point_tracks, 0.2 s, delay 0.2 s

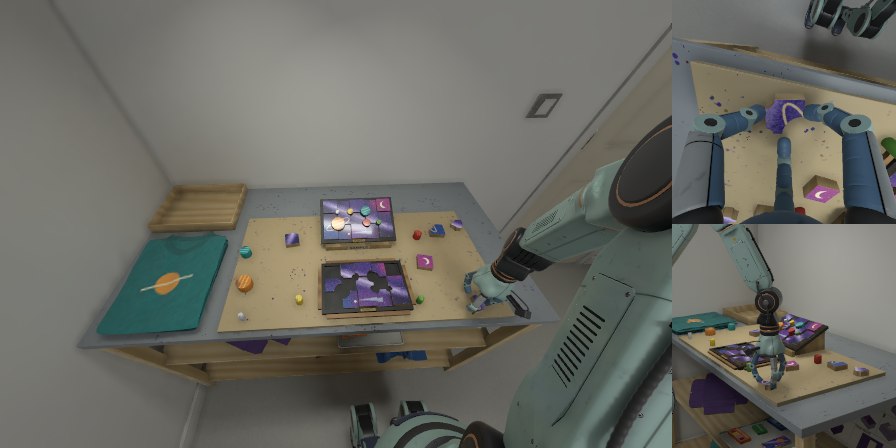R 414 223 665, 0 68 74, -97 -19 18, 46, tips 0 -32 146, 28 17 146, -25 15 146. Base. Camera 678, 0 -68 -74
0: (495.6, 278.1, 0.577)
1: (486.4, 301.0, 0.659)
2: (462.4, 295.4, 0.671)
3: (0.000, -0.032, 0.146)
4: (0.028, 0.017, 0.146)
5: (-0.025, 0.015, 0.146)
base: (0.000, 0.000, 0.000)

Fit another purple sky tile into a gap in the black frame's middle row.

0: (479.9, 270.4, 0.562)
1: (469.1, 292.6, 0.649)
2: (451.4, 291.3, 0.652)
3: (0.000, -0.029, 0.146)
4: (0.025, 0.014, 0.145)
5: (-0.024, 0.013, 0.145)
